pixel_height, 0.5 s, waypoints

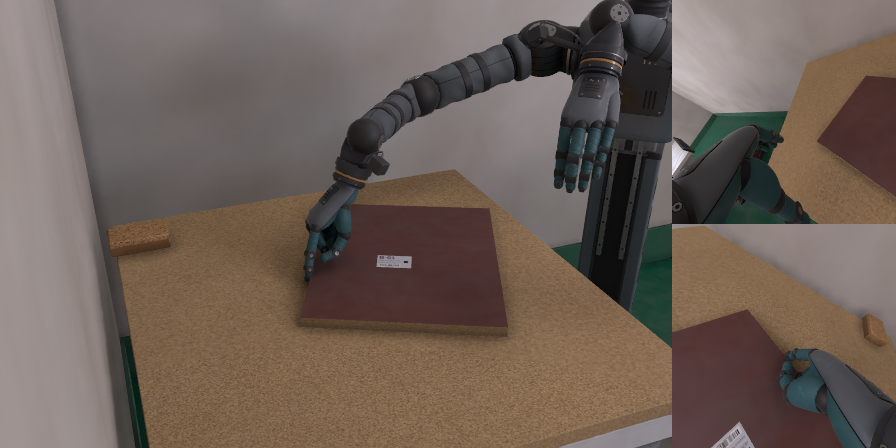R -5 675 1127, 24 96 -12, -93 19 -32, 0, tips 33 78 95, 30 113 121, 6 41 64, -10 38 59, -22 37 55. L 343 458 1027, 0 100 0, 44 0 90, 96, tips 15 12 123, 21 -106 124, 4 -106 125, -13 -107 122, -28 -104 102. Camera 696, -1 47 88, 100 2 0

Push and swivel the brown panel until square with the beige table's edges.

R384264028512485492500t500501500i500487503m500500500r500500500l500500500 L570165238500500500500
